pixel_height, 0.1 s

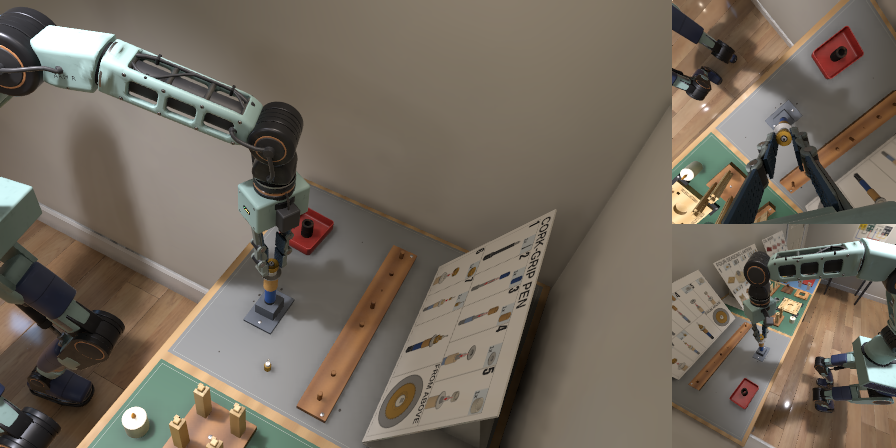R -26 806 636, 0 100 0, 81 0 59, 24. Base. Camera 963, 8 74 67, 99 -11 0

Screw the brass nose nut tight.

R271259156500558500489 B500500500
